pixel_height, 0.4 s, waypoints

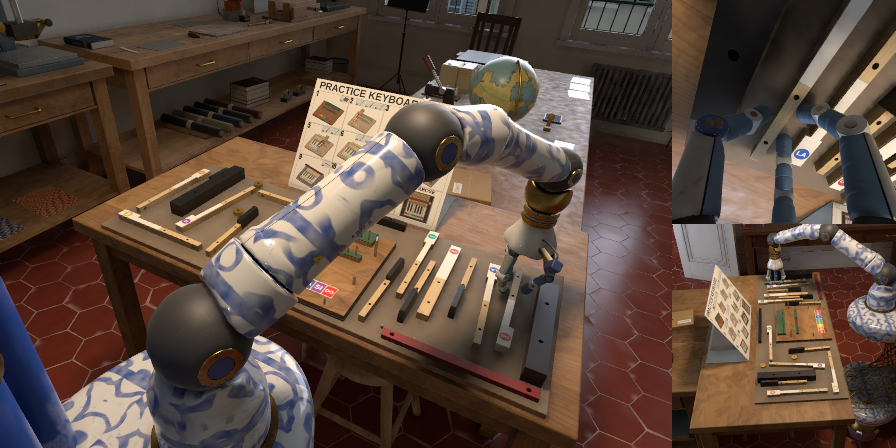R 382 552 657, -1 100 1, -88 -1 47, 30, tips 0 -23 147, 20 12 147, -20 11 146. Base. Camera 585, 3 55 84, 100 -5 0

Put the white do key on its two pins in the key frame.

R512283030500500500493t500511500i497498500m504498500
